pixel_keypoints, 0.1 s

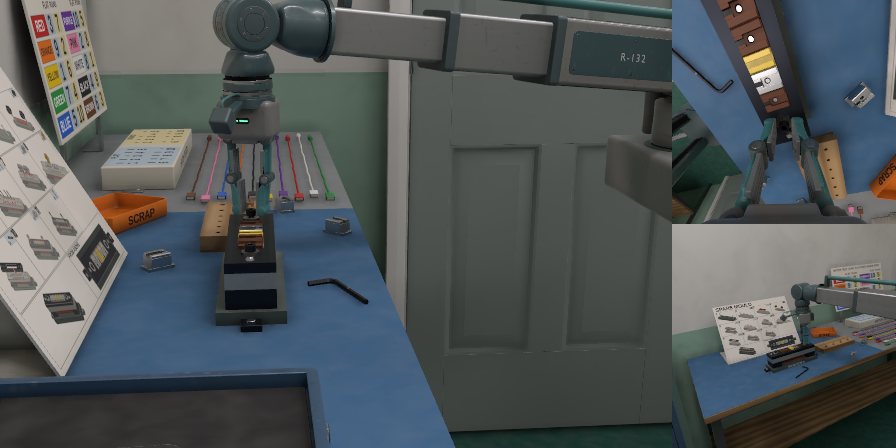R -111 -29 1174, 0 97 26, -98 -5 20, 19. Base. Camera 1217, 0 -97 -25

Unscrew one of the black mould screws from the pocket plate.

R412329500421468499409465500 B500500500
